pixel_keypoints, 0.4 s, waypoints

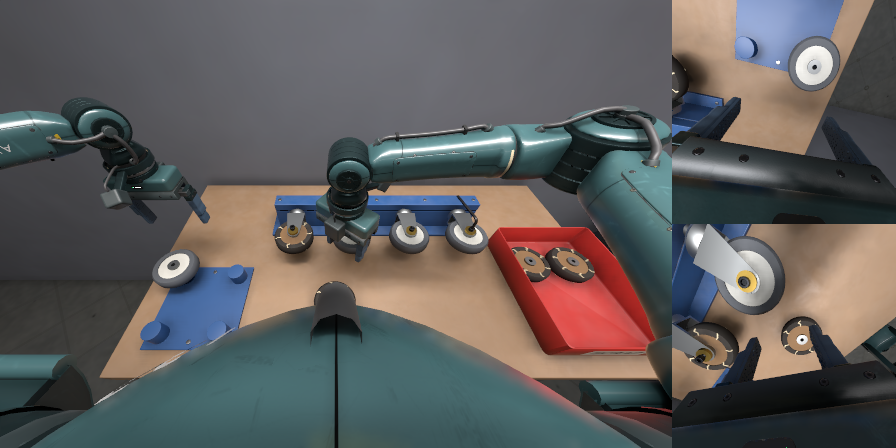R 20 48 484, 1 64 77, 78 48 -40, 66. L -349 -16 493, 1 63 77, -100 0 1, 110. Base. Head 0 50. Camera 550, 0 -64 -77

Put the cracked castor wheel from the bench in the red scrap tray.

R499556517482567542519632480 L304422501 E501500
